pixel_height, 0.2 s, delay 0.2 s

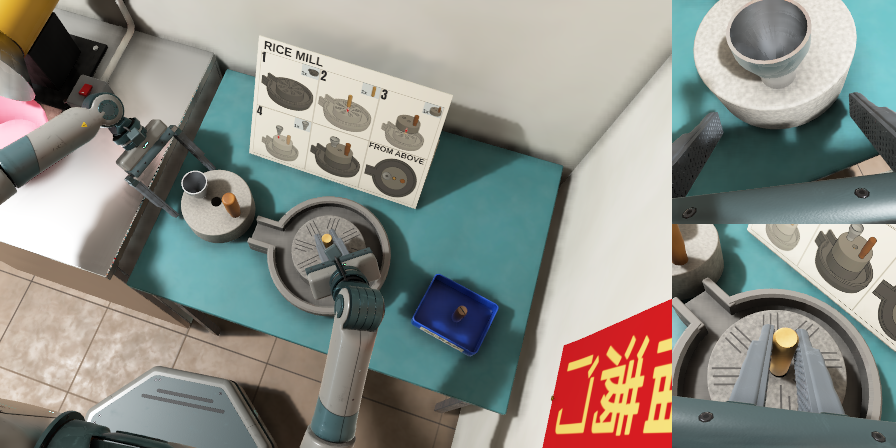R -36 1177 394, -24 67 70, 95 0 32, 20. L -352 1272 549, 57 73 -38, -55 0 -83, 128. Base. Camera 1303, -1 94 34, 100 1 0

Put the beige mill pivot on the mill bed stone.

R326242098500500500480 L190188031 B500500500
